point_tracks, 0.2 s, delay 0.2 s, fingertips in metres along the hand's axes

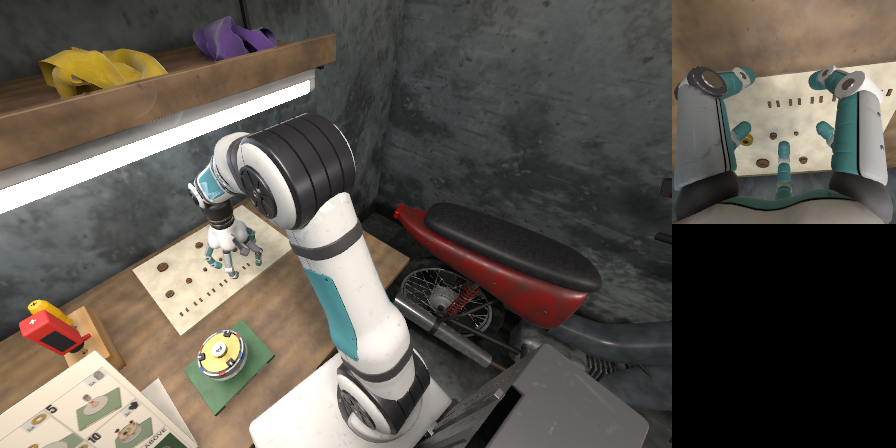R -288 101 788, 0 71 71, -98 -14 14, 98, tips 0 -63 147, 54 -17 147, 32 44 147, -32 44 147, -52 -17 147. Base. Camera 730, 0 -70 -71
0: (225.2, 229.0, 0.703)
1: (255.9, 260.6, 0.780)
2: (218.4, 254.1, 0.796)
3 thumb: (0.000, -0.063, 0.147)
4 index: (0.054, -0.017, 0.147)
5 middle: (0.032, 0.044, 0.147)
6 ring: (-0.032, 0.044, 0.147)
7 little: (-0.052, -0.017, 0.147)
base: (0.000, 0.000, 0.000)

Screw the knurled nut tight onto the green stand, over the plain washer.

0: (234.3, 210.3, 0.791)
1: (256.8, 238.7, 0.873)
2: (231.3, 236.1, 0.880)
3 thumb: (0.000, -0.048, 0.147)
4 index: (0.036, -0.011, 0.147)
5 middle: (0.020, 0.028, 0.147)
6 ring: (-0.021, 0.029, 0.147)
7 little: (-0.034, -0.011, 0.147)
